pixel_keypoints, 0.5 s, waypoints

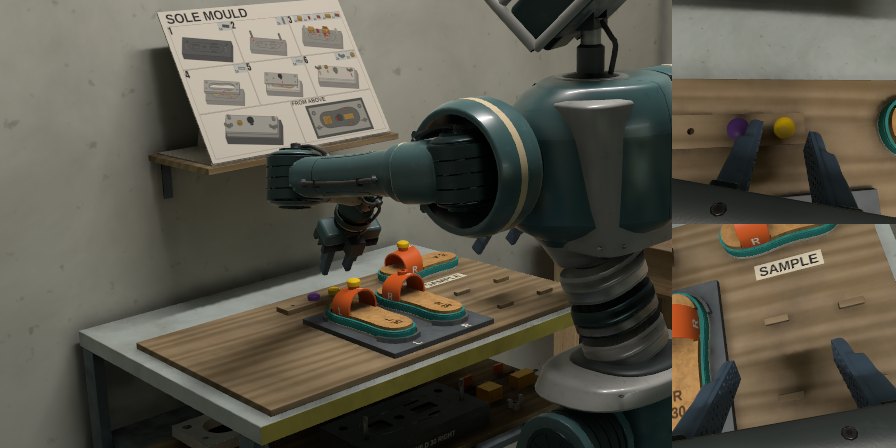R 294 32 1980, -32 70 63, 78 -18 60, 80. L 0 78 2031, -22 66 72, 90 -15 41, 37. Base. Camera 661, -4 -97 -25

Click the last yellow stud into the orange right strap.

R686455500 L511530516510586516485594516
